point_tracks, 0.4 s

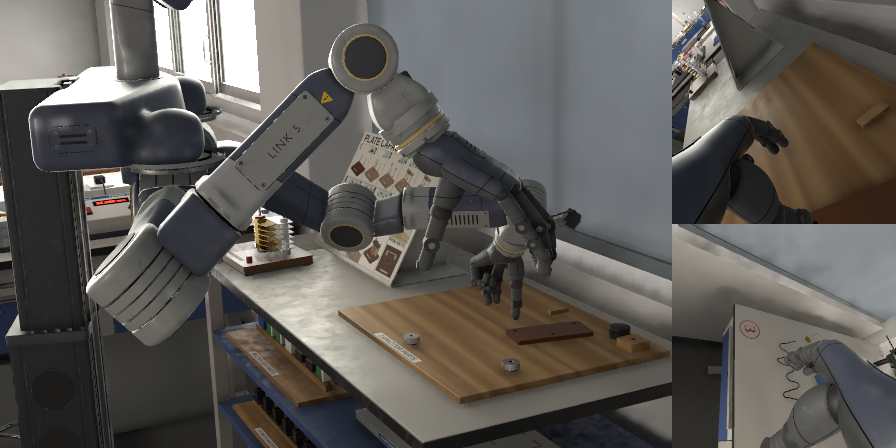R 150 36 1044, 5 97 24, 99 -1 -15, 96, tips 15 -12 123, 21 106 124, 4 106 125, -13 107 122, -28 104 102. L 302 144 1846, 4 97 24, 30 22 -93, 74, tips 15 -3 124, 23 -92 126, 6 -91 125, -10 -40 66, -22 -39 59. Base. Camera 651, -5 -97 -24
0: (480.8, 142.0, 1.016)
1: (425.1, 258.7, 1.053)
2: (540.1, 258.3, 1.036)
3: (0.015, -0.012, 0.123)
4: (0.021, 0.106, 0.124)
5: (0.004, 0.106, 0.125)
6: (-0.013, 0.107, 0.122)
7: (-0.028, 0.104, 0.102)
10: (502.7, 238.9, 1.817)
11: (514.7, 311.0, 1.802)
12: (491.1, 295.8, 1.889)
13: (0.015, -0.003, 0.124)
14: (0.023, -0.092, 0.126)
15: (0.006, -0.091, 0.125)
16: (-0.010, -0.040, 0.066)
17: (-0.022, -0.039, 0.059)
base: (0.000, 0.000, 0.000)

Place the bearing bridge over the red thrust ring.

0: (478.9, 142.0, 1.015)
1: (423.5, 258.9, 1.052)
2: (538.6, 258.2, 1.035)
10: (502.1, 238.5, 1.816)
11: (514.2, 310.7, 1.802)
12: (490.6, 295.5, 1.889)
13: (0.015, -0.002, 0.124)
17: (-0.021, -0.039, 0.059)
base: (0.034, -0.005, -0.102)
